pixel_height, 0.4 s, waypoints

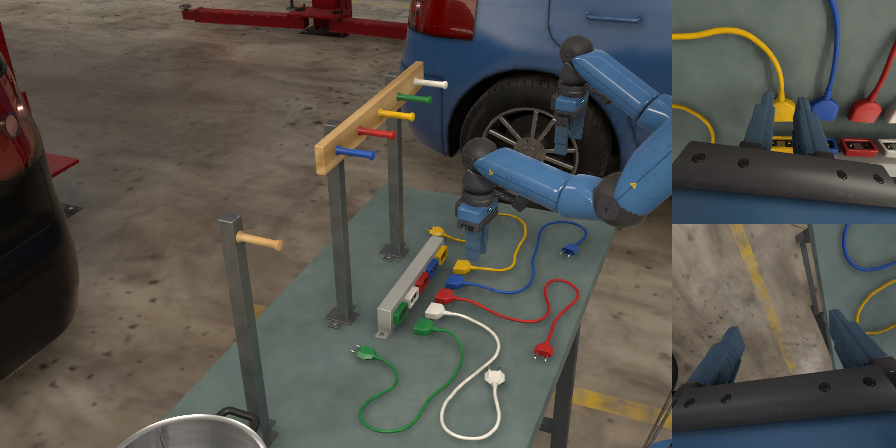R 514 821 1787, 0 100 0, -55 0 -83, 94. L 247 919 1467, -1 100 0, -58 0 -82, 24. Base. Camera 980, -3 49 87, 100 6 0

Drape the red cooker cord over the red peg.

R567140159 L498255058499550500500 B500500500
